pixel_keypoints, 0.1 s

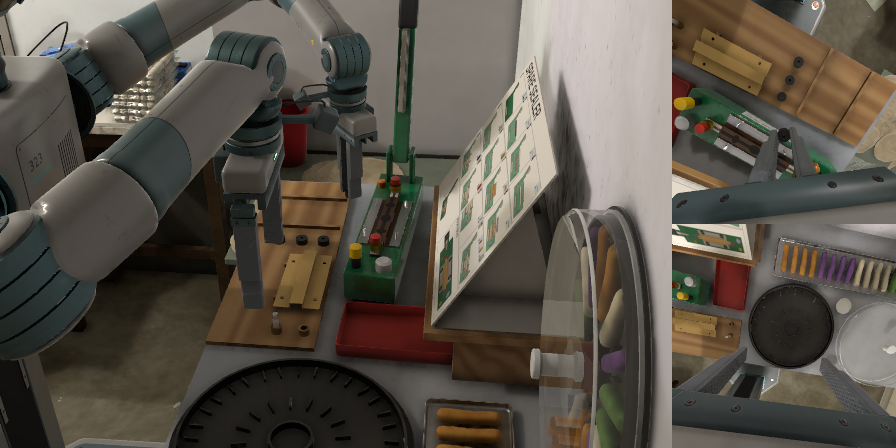R -89 50 1012, 3 85 53, -10 53 -84, 128. L 28 -68 1526, 4 84 54, -46 -46 76, 20. Base. Camera 870, -3 -85 -53

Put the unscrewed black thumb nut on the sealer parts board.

R420433500 L476368488477449486481460490
